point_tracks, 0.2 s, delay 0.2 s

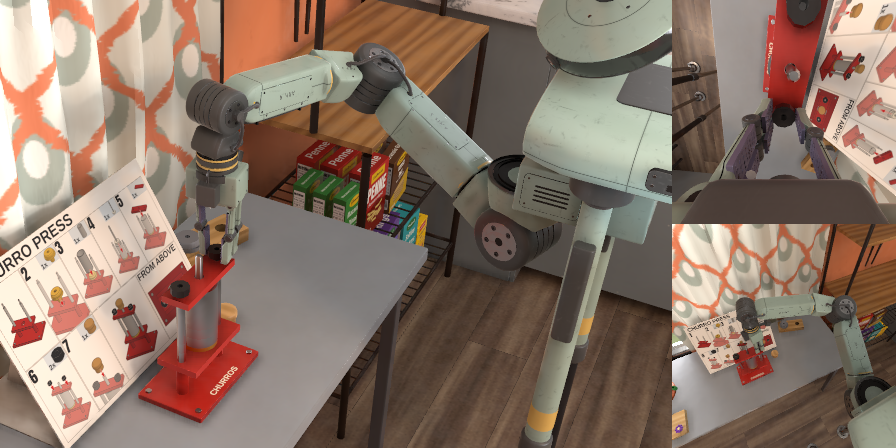R -190 33 1597, -7 83 55, -96 -21 20, 29. Base. Camera 1147, 7 -84 -55
0: (216.1, 179.5, 1.531)
1: (230.2, 247.3, 1.592)
2: (201.8, 240.8, 1.601)
base: (0.000, 0.000, 0.000)

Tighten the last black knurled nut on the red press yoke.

0: (216.6, 180.0, 1.529)
1: (233.1, 240.9, 1.607)
2: (199.7, 248.9, 1.582)
